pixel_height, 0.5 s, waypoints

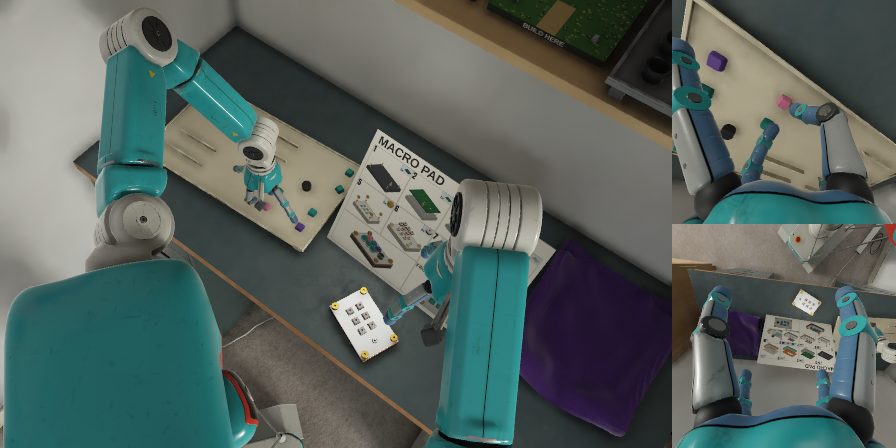R 163 686 268, 0 100 0, -26 0 97, 126, tips 0 -73 123, 72 0 123, 0 72 123, -72 0 123. L -115 1165 709, -1 100 0, -69 0 -72, 21, tips 0 17 123, 96 0 108, 0 -17 123, -94 0 110. Base. Camera 1245, 3 88 48, 100 -4 0

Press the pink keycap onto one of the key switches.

R446303559 L265204041497478498499t500500500i500500500m500500500r497500498
